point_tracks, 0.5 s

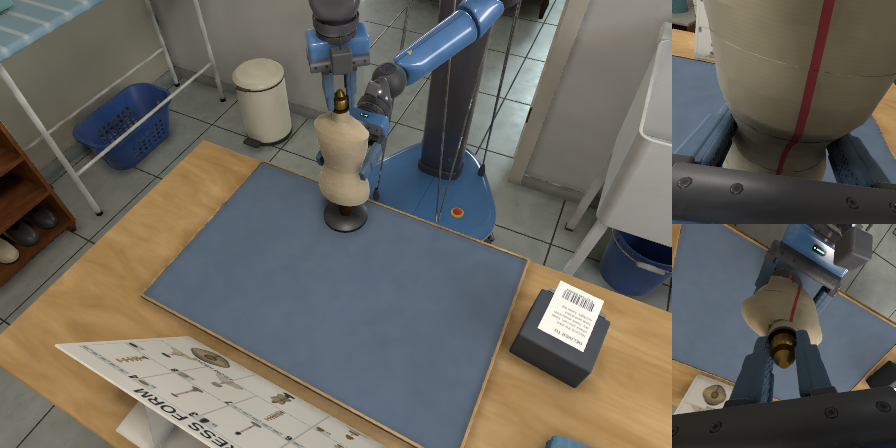R 7 -217 810, 5 62 78, 98 -17 7, 25. L 13 -118 931, -45 84 -30, -88 -35 33, 86. Base. Camera 821, -5 -62 -78
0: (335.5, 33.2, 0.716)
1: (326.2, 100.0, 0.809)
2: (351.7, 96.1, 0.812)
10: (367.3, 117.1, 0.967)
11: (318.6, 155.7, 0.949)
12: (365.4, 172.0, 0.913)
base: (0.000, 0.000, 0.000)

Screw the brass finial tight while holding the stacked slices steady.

0: (335.7, 33.4, 0.717)
1: (333.9, 93.5, 0.820)
2: (345.0, 103.5, 0.801)
10: (367.3, 117.2, 0.967)
11: (319.2, 156.1, 0.948)
12: (364.8, 171.9, 0.914)
